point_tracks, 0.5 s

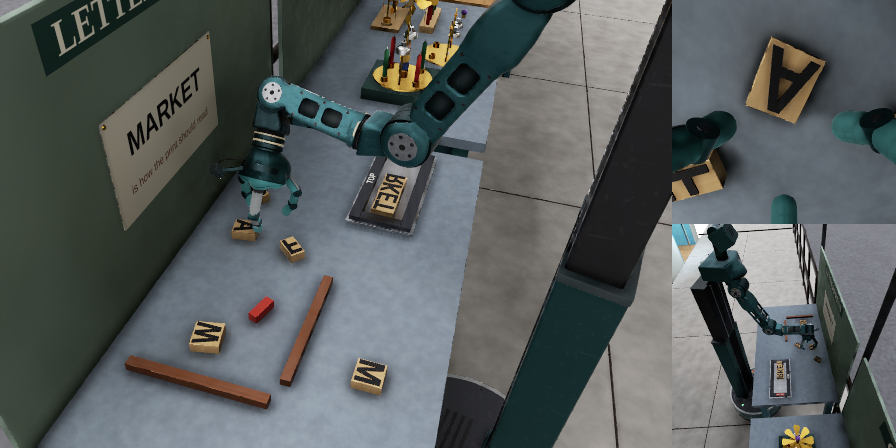R -145 -25 1207, -9 72 69, 25 -66 71, 69, tips 0 -43 152, 37 21 152, -37 21 152. Base. Camera 1674, 4 -76 -65
0: (264.5, 164.6, 1.124)
1: (256.5, 225.1, 1.176)
2: (271.0, 197.2, 1.239)
3: (0.000, -0.043, 0.152)
4: (0.037, 0.021, 0.152)
5: (-0.037, 0.021, 0.152)
base: (0.000, 0.000, 0.000)

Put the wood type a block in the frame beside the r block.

0: (238.5, 170.7, 1.111)
1: (236.5, 234.1, 1.155)
2: (247.7, 205.8, 1.222)
4: (0.037, 0.022, 0.152)
